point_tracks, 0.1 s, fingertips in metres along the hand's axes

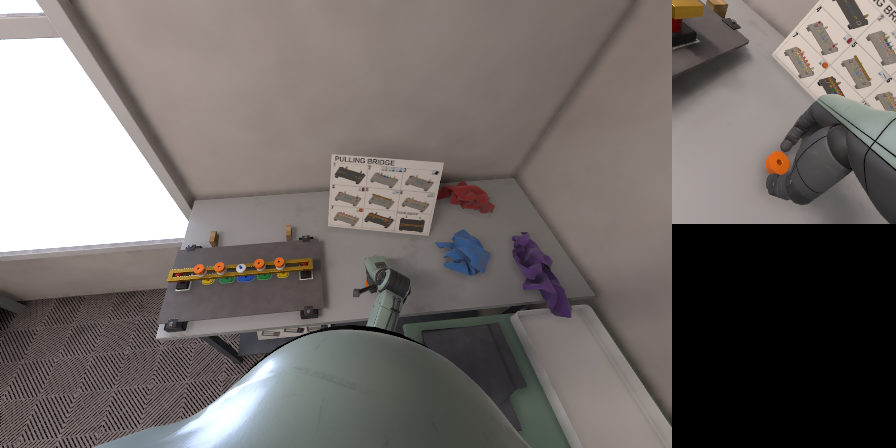R 124 206 997, 0 61 80, -10 -79 60, 22, tips 20 27 148, 20 85 150, 8 52 89, -14 49 79. Base. Head 10 53. Camera 948, 0 -61 -80
0: (373.2, 264.0, 0.902)
1: (370.7, 285.8, 0.984)
2: (368.7, 275.0, 1.010)
3 thumb: (0.020, 0.027, 0.148)
4 index: (0.020, 0.085, 0.150)
5 middle: (0.008, 0.052, 0.089)
6 ring: (-0.014, 0.049, 0.079)
base: (0.000, 0.000, 0.000)
head: (0.174, 0.921)

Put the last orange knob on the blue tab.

0: (373.0, 265.1, 0.907)
1: (370.4, 286.0, 0.992)
2: (368.6, 276.5, 1.014)
3 thumb: (0.020, 0.030, 0.148)
4 index: (0.020, 0.080, 0.150)
5 middle: (0.008, 0.053, 0.089)
6 ring: (-0.014, 0.048, 0.079)
head: (0.172, 0.921)
